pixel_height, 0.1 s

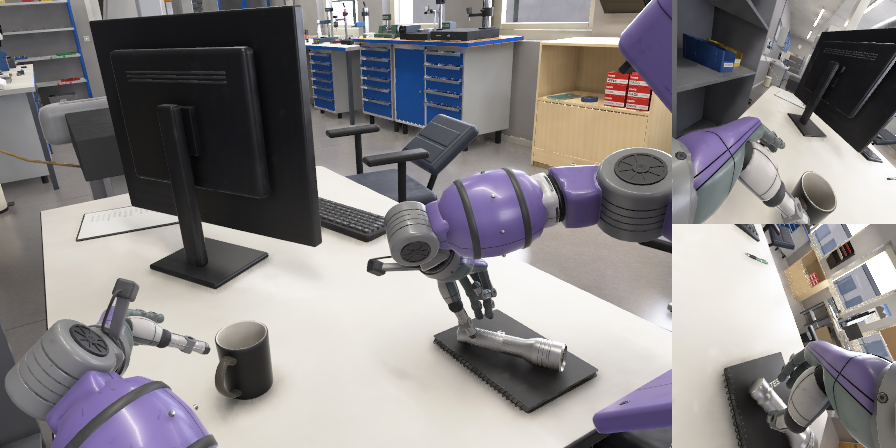R 196 483 721, 36 91 -22, 52 0 86, 42, tips 16 18 124, 24 75 125, 6 74 125, -10 42 59. L -241 387 586, 53 57 63, 77 0 -64, 92, tips 15 7 124, 21 -98 127, 4 -101 125, -12 -101 122. Camera 545, -3 38 92, 100 7 0

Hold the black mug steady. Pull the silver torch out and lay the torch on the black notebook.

R468299105501496509528t499485500i500517500m500518500r500499505 L173333158500500500501t500499500i500496499m500500500r500500500
